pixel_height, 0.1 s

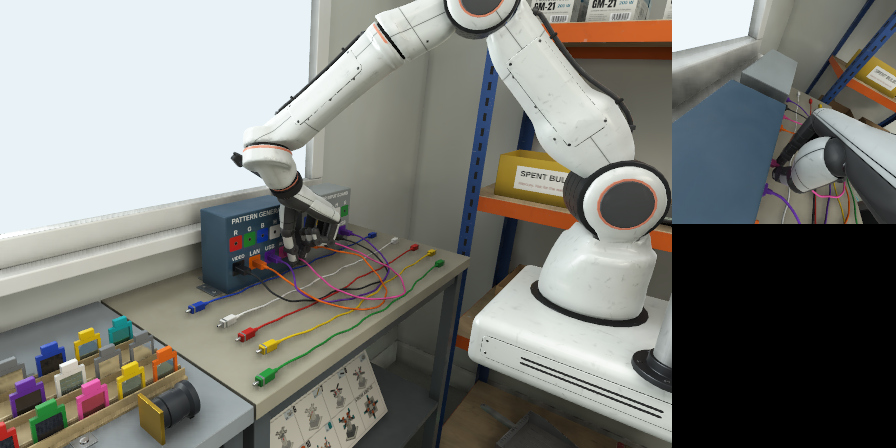R -63 368 931, -11 99 11, 71 0 71, 0, tips 21 54 177, 23 78 179, 9 62 105, -14 57 94, -30 55 85. Base. Camera 427, 2 30 95, 100 -6 0

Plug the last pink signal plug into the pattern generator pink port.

R298254059t501511496i502487496m500500499r500501499l499501499 B500500500
